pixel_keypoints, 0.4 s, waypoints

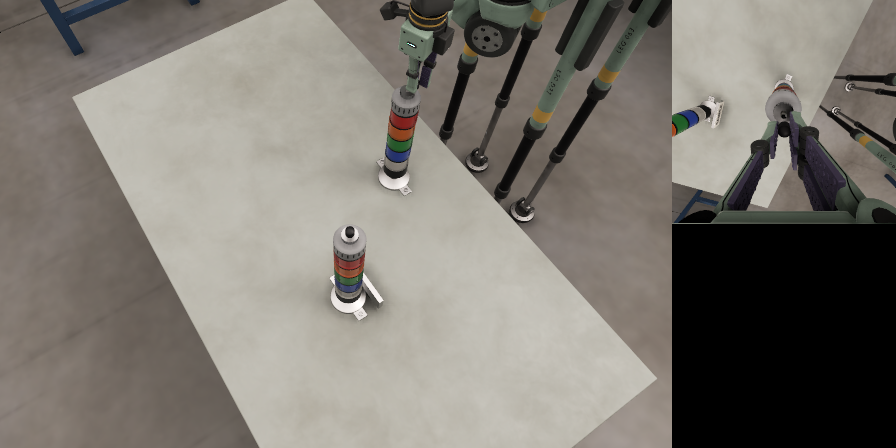R 152 -274 990, 1 45 89, 58 -73 36, 14. Base. Camera 1117, -1 -45 -89

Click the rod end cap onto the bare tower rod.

R583208501572289503579276500 B500500500
